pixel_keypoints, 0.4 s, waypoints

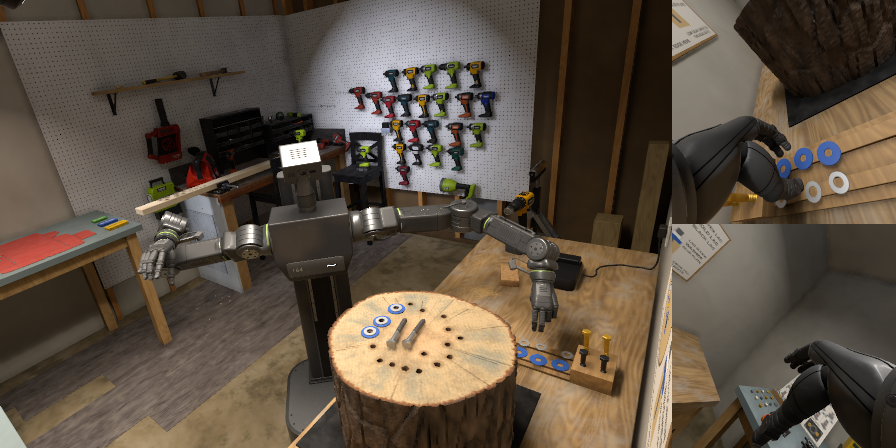R -436 139 1029, 14 94 -30, -3 -30 -95, 81, tips 13 -10 103, 18 89 104, 3 90 105, -11 90 102, -24 88 86. L 561 276 1137, 12 92 38, 32 -40 86, 37, tips 13 -14 104, 20 -64 105, 5 -64 105, -8 -34 55, -18 -33 50. Base. Camera 1566, -12 -92 -38

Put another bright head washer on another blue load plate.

R328513500t500500500 L707614522703656524705678519t500500500i500500500m500500500r500500500l500500500 B500500500
